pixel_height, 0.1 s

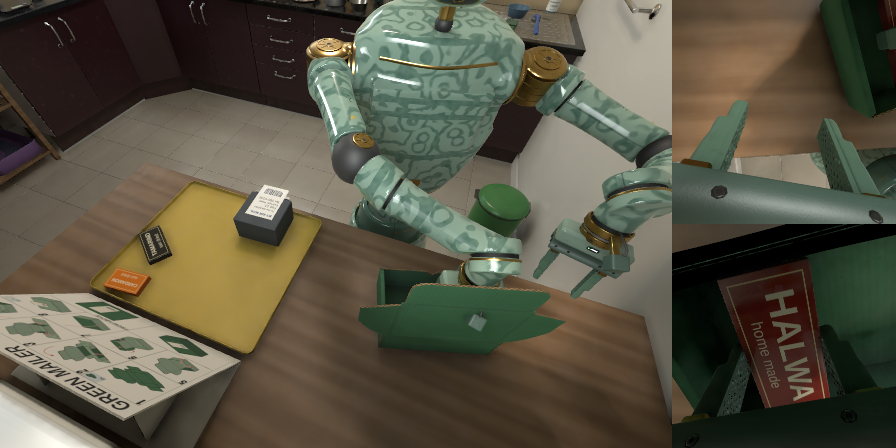R 267 639 294, -1 100 2, -100 -1 6, 57. L 446 543 309, -12 98 -17, -80 1 60, 60. Base. Camera 702, 1 77 64, 100 -2 0

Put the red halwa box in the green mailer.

R448315026499500500490 L557280160 B500500500
